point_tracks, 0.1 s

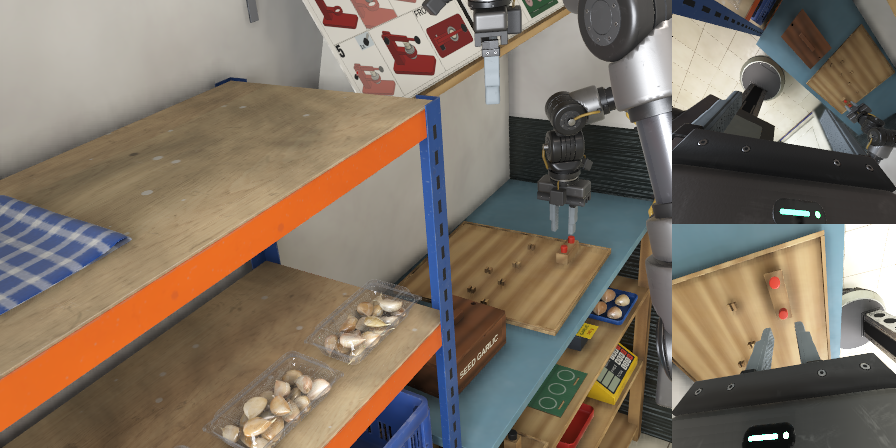R 540 7 1729, 13 89 44, 79 18 -58, 30. L 242 -218 1129, 12 88 45, 17 -47 87, 110. Base. Camera 1811, -12 -88 -45
0: (563.0, 179.9, 1.676)
1: (552.1, 224.1, 1.744)
2: (572.8, 227.9, 1.715)
10: (488.8, 3.8, 1.074)
11: (490.2, 70.6, 1.185)
12: (491.7, 95.9, 1.072)
base: (0.000, 0.000, 0.000)

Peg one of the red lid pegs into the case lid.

0: (563.8, 185.1, 1.686)
1: (552.9, 228.7, 1.754)
2: (573.4, 232.6, 1.725)
10: (487.9, 4.1, 1.074)
11: (489.5, 70.9, 1.185)
12: (491.0, 96.2, 1.072)
